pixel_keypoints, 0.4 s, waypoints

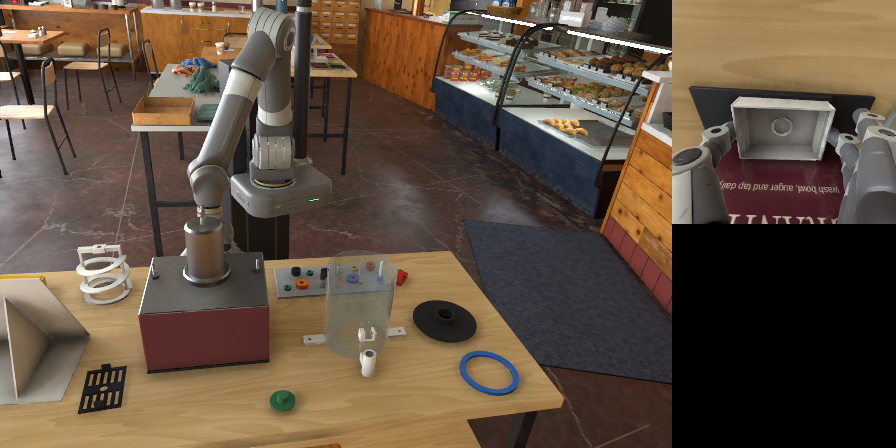R -322 149 1268, -3 95 31, 98 -4 20, 114, tips 0 -72 176, 30 98 175, 0 66 178, -30 95 177. Base. Camera 787, 6 -88 -47

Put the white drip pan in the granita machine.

R373522498353589500399584497t500515501i500500500m500481500r500501499
